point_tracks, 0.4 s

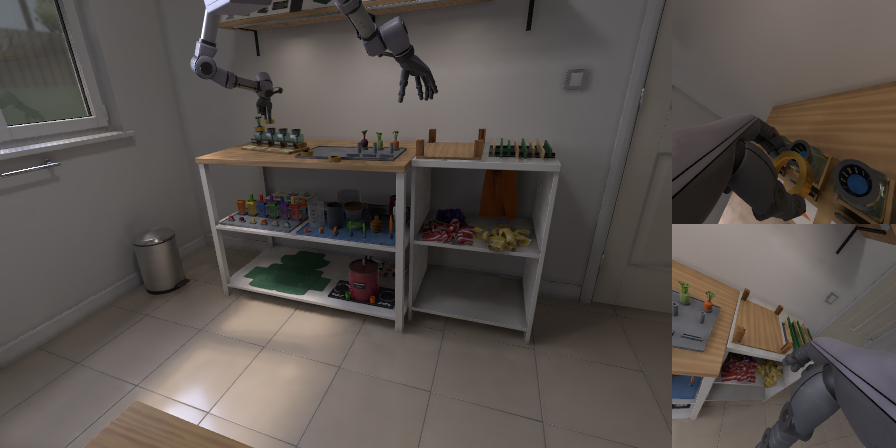R 264 -434 1240, 6 93 37, 80 -27 54, 96, tips 15 -12 123, 26 105 124, 5 106 125, -16 106 122, -40 102 103. L -366 -567 1966, 6 93 37, 31 33 -89, 52, tips 15 -9 125, 23 -76 126, 5 -76 125, -12 -43 56, -28 -40 51. Base. Camera 1206, -6 -93 -37
0: (412.6, 58.7, 1.195)
1: (400.0, 98.2, 1.209)
2: (422.9, 95.6, 1.272)
3: (0.015, -0.012, 0.123)
4: (0.026, 0.105, 0.124)
5: (0.005, 0.106, 0.125)
6: (-0.016, 0.106, 0.122)
7: (-0.040, 0.102, 0.103)
10: (265.0, 95.8, 1.922)
11: (268.9, 119.6, 1.934)
12: (266.9, 118.6, 1.998)
13: (0.015, -0.009, 0.125)
14: (0.023, -0.076, 0.126)
15: (0.005, -0.076, 0.125)
16: (-0.012, -0.043, 0.056)
17: (-0.028, -0.040, 0.051)
base: (0.000, 0.000, 0.000)

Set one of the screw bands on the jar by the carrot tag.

0: (412.7, 58.6, 1.195)
1: (400.0, 98.2, 1.209)
2: (423.0, 95.6, 1.272)
10: (266.5, 98.2, 1.965)
11: (272.1, 121.1, 1.990)
12: (266.4, 120.7, 2.030)
13: (0.016, -0.029, 0.123)
14: (0.022, -0.066, 0.124)
15: (0.005, -0.066, 0.123)
16: (-0.012, -0.042, 0.056)
